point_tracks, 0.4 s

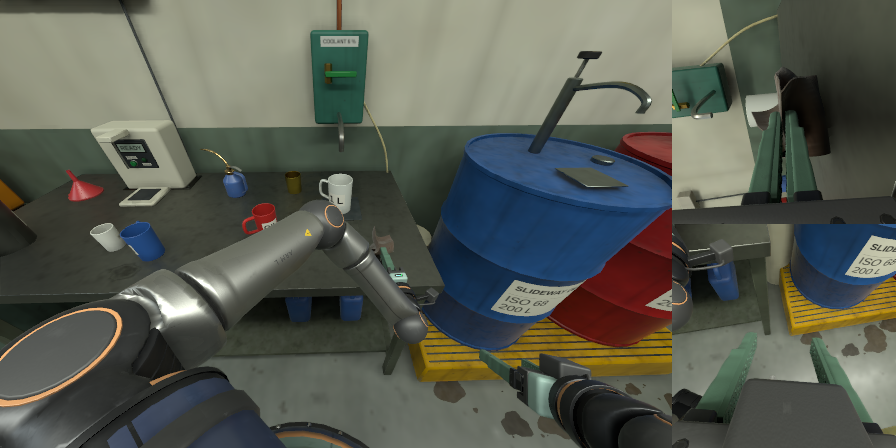R 289 233 379, 15 23 96, 97 15 -19, 54. L 139 85 654, -7 -55 83, 1 83 55, 3. Camera 1395, 0 -77 -64
0: (566.0, 397.9, 0.263)
1: (482.1, 355.4, 0.386)
2: (531.1, 366.9, 0.372)
10: (394.3, 283.9, 0.554)
11: (382.1, 255.0, 0.660)
12: (382.9, 249.0, 0.647)

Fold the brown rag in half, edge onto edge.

0: (565.9, 397.8, 0.263)
1: (482.0, 355.2, 0.386)
2: (531.0, 366.7, 0.372)
10: (394.6, 285.0, 0.550)
11: (382.3, 256.9, 0.659)
12: (383.2, 250.2, 0.645)
